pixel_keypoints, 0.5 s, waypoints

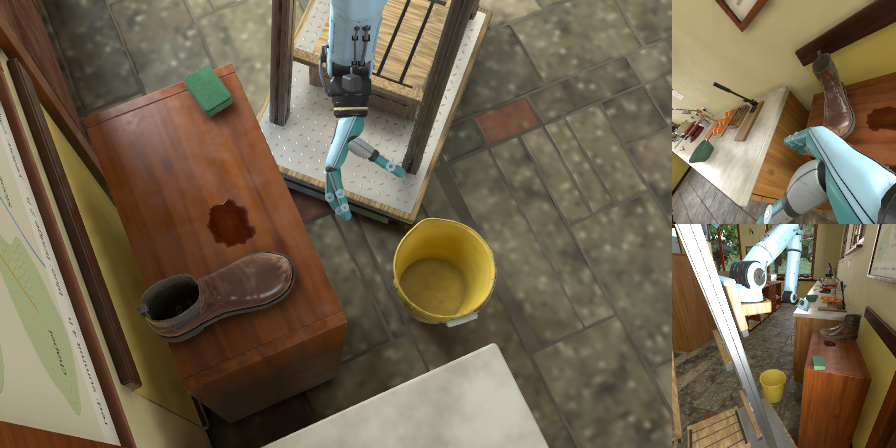R 63 -55 1419, 62 78 10, -79 61 8, 96, tips 15 -12 123, 21 106 124, 4 106 125, -13 107 122, -28 104 102. Camera 2402, 2 -31 -95

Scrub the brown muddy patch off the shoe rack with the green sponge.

R457336523502423540442434554t500500500r500500500
